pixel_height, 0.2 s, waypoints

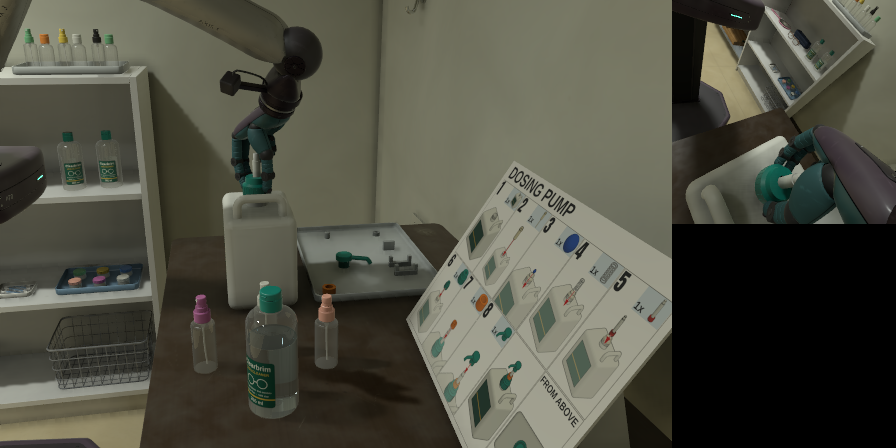R -136 278 974, 4 100 -6, -66 7 75, 40, tips 15 10 124, 23 65 126, 6 64 125, -10 43 56, -22 42 51. Base. Camera 475, 0 34 94, 100 -1 0

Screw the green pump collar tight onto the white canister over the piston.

R254181196502536498485t502527495i498486495m500489496r500500500l501499500 B500500500
